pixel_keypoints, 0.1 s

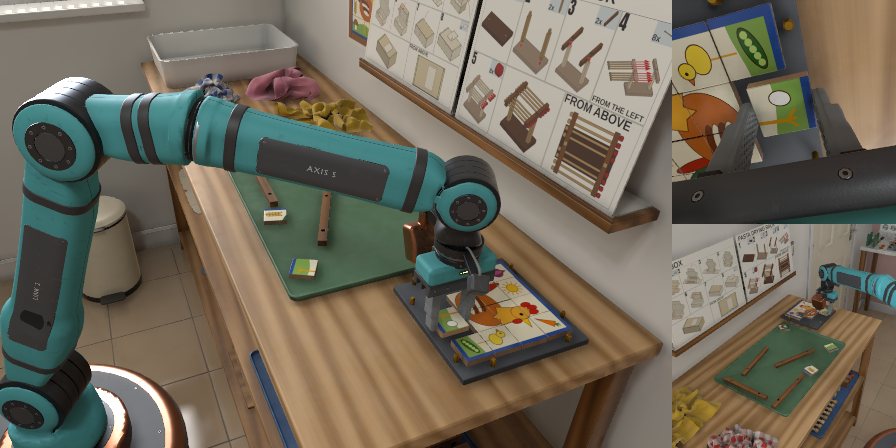R 176 146 874, 0 84 55, -93 20 -30, 48. Camera 646, 0 -84 -55

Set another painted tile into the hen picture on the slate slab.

R618557509627640508593655509
